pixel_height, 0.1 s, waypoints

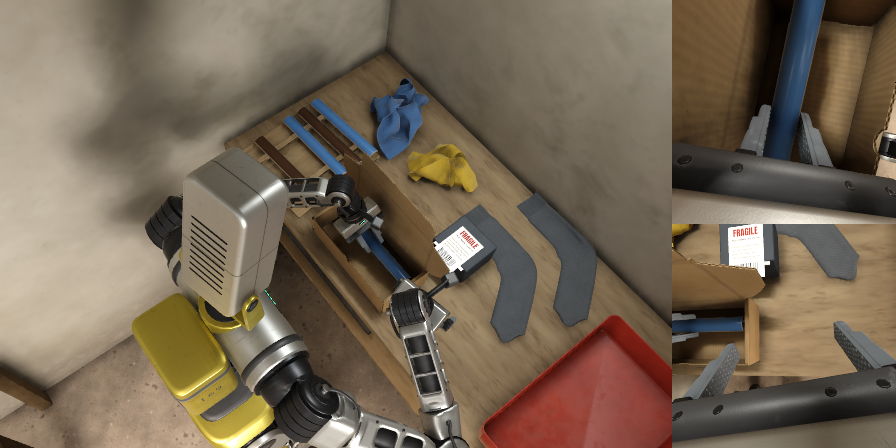R 222 1293 488, 33 87 37, 74 1 -68, 110. L 114 1439 706, 41 89 -20, -78 22 -59, 31. Base. Camera 1493, 1 88 47, 100 -1 0

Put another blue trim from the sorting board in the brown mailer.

R428302200500499500500 L373245027500500501469 B500500500
